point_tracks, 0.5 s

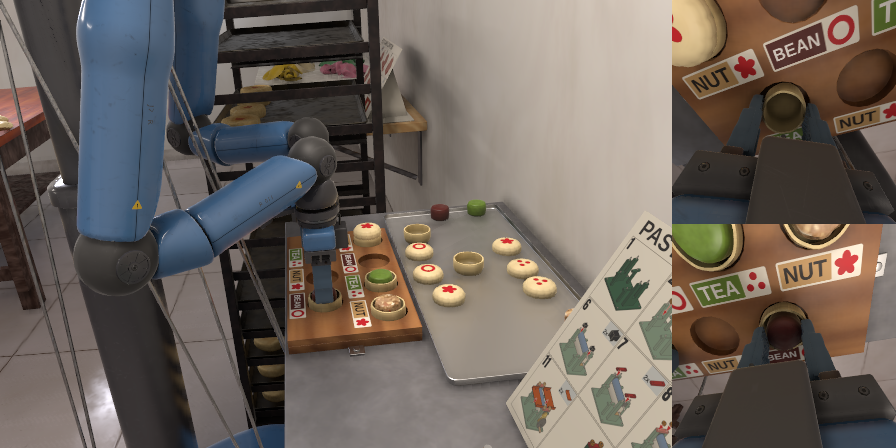R -21 108 973, 7 91 41, 6 40 -91, 39. L -35 48 1143, 7 91 40, -44 39 -81, 46. Base. Camera 544, -7 -91 -40
0: (316.7, 222.1, 0.924)
1: (321.7, 278.6, 1.000)
2: (323.2, 296.4, 0.946)
10: (312.3, 190.3, 1.095)
11: (309.5, 254.5, 1.116)
12: (325.1, 240.2, 1.170)
base: (0.000, 0.000, 0.000)

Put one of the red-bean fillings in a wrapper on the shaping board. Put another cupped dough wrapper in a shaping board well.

0: (316.6, 222.6, 0.924)
1: (321.5, 275.3, 1.012)
2: (323.7, 301.0, 0.934)
10: (312.3, 190.6, 1.095)
11: (307.2, 256.9, 1.109)
12: (327.4, 238.5, 1.178)
